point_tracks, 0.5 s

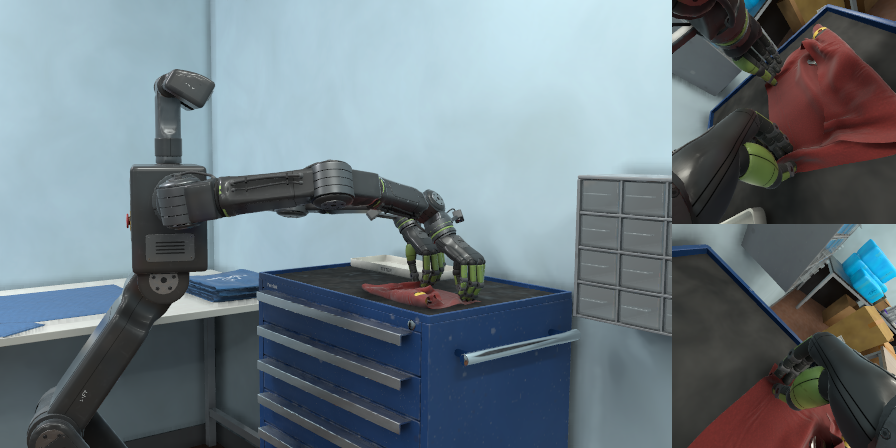R 299 160 1720, 0 100 9, 73 6 -68, 4, tips 14 36 125, 21 55 125, 4 55 125, -12 53 122, -28 55 110. L 210 144 1881, 0 99 10, -60 -8 80, 10, tips 15 -34 125, 21 -59 126, 4 -58 125, -13 -59 121, -28 -61 109. Base. Camera 343, 0 -100 -10
0: (467.7, 241.0, 1.709)
1: (462.2, 292.8, 1.728)
2: (471.3, 294.1, 1.712)
3: (0.014, 0.036, 0.125)
4: (0.021, 0.055, 0.125)
5: (0.004, 0.055, 0.125)
6: (-0.012, 0.053, 0.122)
7: (-0.028, 0.055, 0.110)
10: (420.1, 233.1, 1.868)
11: (415.5, 280.2, 1.893)
12: (423.8, 281.9, 1.869)
13: (0.015, -0.034, 0.125)
14: (0.021, -0.059, 0.126)
15: (0.004, -0.058, 0.125)
16: (-0.013, -0.059, 0.121)
17: (-0.028, -0.061, 0.109)
base: (0.000, 0.000, 0.000)

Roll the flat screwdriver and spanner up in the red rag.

0: (466.3, 242.0, 1.711)
1: (461.4, 293.8, 1.729)
2: (469.1, 295.0, 1.715)
3: (0.015, 0.044, 0.123)
4: (0.020, 0.049, 0.125)
5: (0.004, 0.050, 0.125)
6: (-0.012, 0.047, 0.121)
7: (-0.028, 0.049, 0.110)
10: (421.7, 234.3, 1.864)
11: (418.2, 281.7, 1.885)
12: (423.8, 282.9, 1.868)
13: (0.015, -0.043, 0.125)
14: (0.021, -0.048, 0.125)
15: (0.004, -0.049, 0.125)
16: (-0.013, -0.049, 0.122)
17: (-0.028, -0.051, 0.109)
